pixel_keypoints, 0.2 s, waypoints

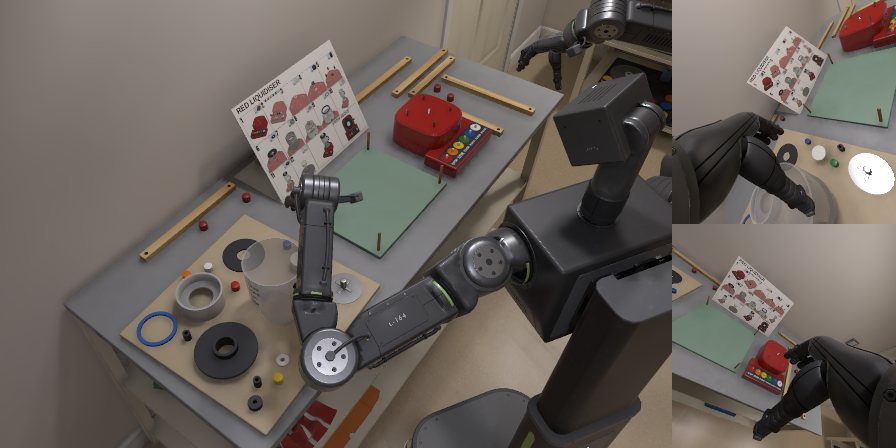R 449 -327 1317, 1 67 74, -66 -55 51, 81, tips 13 -10 103, 18 89 104, 3 90 105, -11 90 102, -24 88 86. L -52 -6 1257, 2 67 74, 36 69 -63, 81, tips 13 10 103, 18 -89 104, 3 -90 105, -11 -90 102, -24 -88 86. Base. Camera 2051, -1 -67 -74

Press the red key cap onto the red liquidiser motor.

R713204501719293501681264501t500500500i500500500r500500500 L471433501482519501466470501 B491545440
